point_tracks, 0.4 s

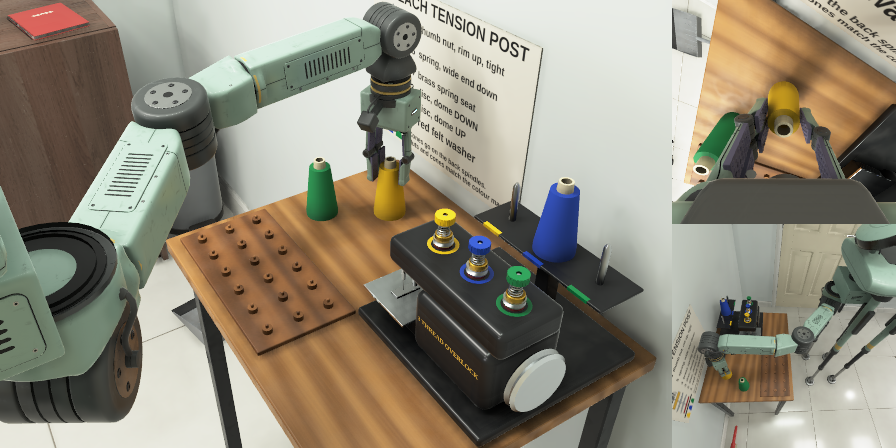R 92 -91 1188, 4 80 59, 84 30 -46, 40. Base. Camera 715, -3 -80 -59
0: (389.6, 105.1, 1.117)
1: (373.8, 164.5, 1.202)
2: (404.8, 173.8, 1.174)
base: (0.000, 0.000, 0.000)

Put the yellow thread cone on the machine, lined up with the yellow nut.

0: (391.0, 92.2, 1.100)
1: (377.1, 153.8, 1.184)
2: (403.9, 162.2, 1.159)
